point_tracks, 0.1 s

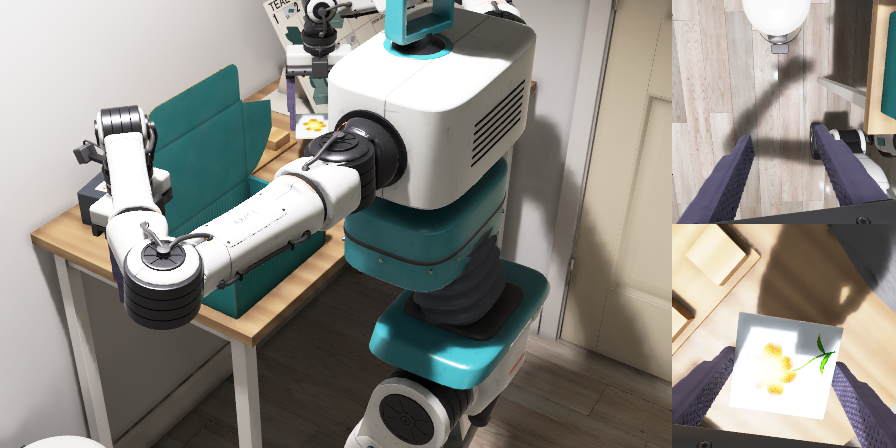R -33 -210 2042, 0 82 57, 100 -2 3, 99. L -287 87 1469, 0 82 57, 45 -51 74, 64. Base. Camera 1106, 0 -82 -57
0: (318.5, 68.7, 1.974)
1: (290.1, 122.1, 2.040)
2: (347.8, 121.1, 2.044)
10: (132.9, 214.4, 1.401)
11: (158.4, 266.0, 1.500)
12: (125.0, 297.1, 1.438)
base: (0.000, 0.000, 0.000)

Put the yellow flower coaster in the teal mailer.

0: (329.5, 69.8, 1.952)
1: (303.7, 125.7, 2.012)
2: (355.8, 120.6, 2.029)
10: (133.0, 214.3, 1.401)
11: (158.4, 266.1, 1.500)
12: (125.0, 297.1, 1.438)
